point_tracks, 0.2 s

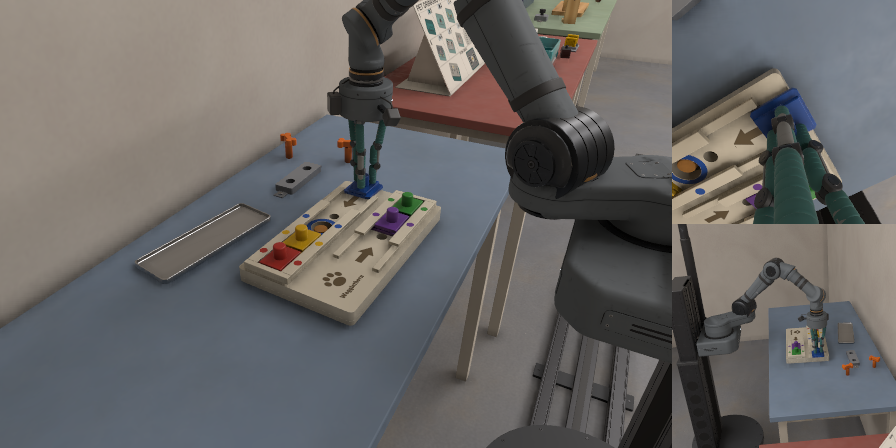R 57 -95 1066, 1 85 53, 31 -51 80, 20. Base. Camera 555, 0 -84 -54
0: (364.0, 121.2, 1.002)
1: (360.0, 181.2, 1.049)
2: (365.3, 172.7, 1.082)
base: (0.000, 0.000, 0.000)

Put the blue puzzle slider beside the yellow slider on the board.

0: (354.8, 127.8, 0.974)
1: (350.3, 190.4, 1.017)
2: (357.5, 179.0, 1.058)
